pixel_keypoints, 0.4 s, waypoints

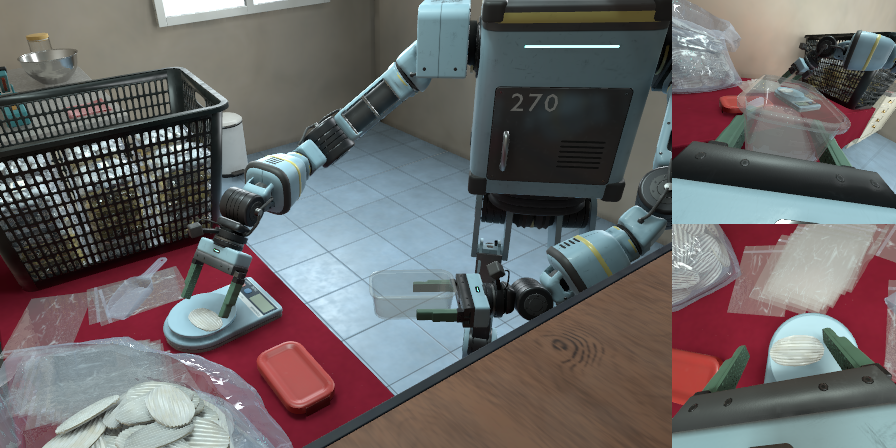R -265 159 1131, -35 93 -5, -80 -27 54, 103. L 165 148 1078, -100 2 6, 4 -50 86, 76. Camera 782, -5 -87 -50

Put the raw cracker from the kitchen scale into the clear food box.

R390544513385641514350606519 L646611499581592495586633503
